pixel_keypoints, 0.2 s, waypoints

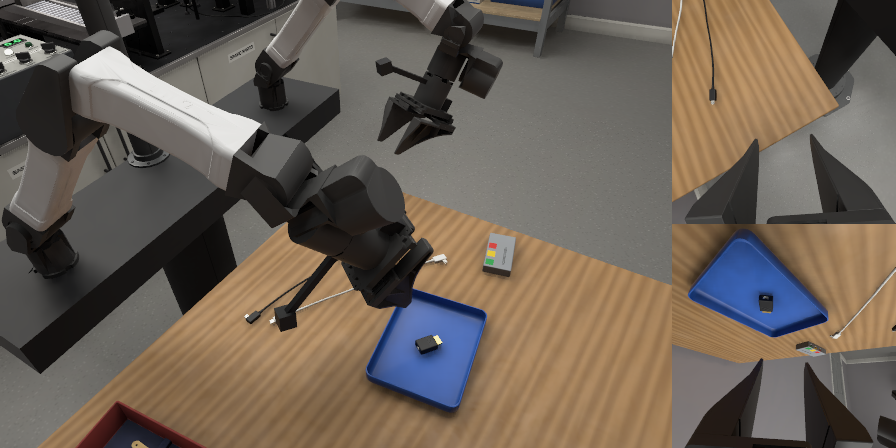R 78 87 652, 72 32 62, -34 -62 71, 43. L 105 -157 952, -39 84 39, -51 -55 66, 54. Camera 1413, -6 -75 -66

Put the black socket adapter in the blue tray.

done
